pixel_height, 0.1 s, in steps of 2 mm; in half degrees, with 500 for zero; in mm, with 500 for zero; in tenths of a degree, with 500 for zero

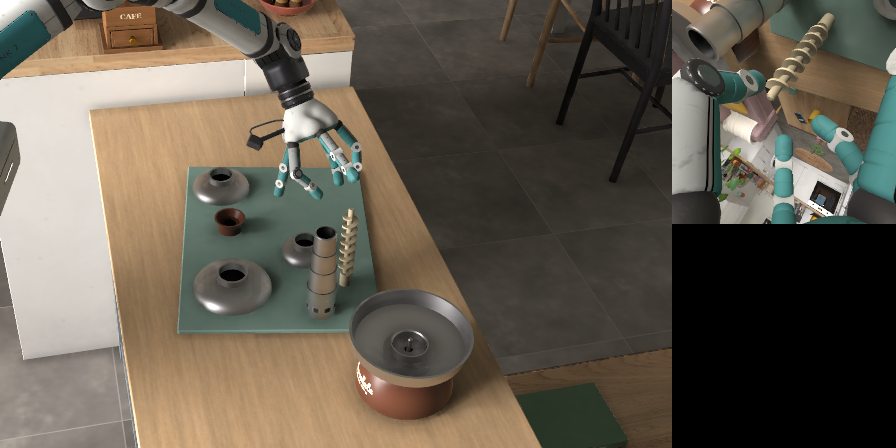R 63 1047 1388, 44 78 -44, 71 0 70, 55, tips 0 -38 146, 113 -37 129, 20 28 147, -20 27 146, -110 -36 132. Base. Camera 2039, 4 63 77, 100 -6 0

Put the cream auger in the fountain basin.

R332182496500500500497t500502500i499500500m498498499r501500500l497499497 B500500500
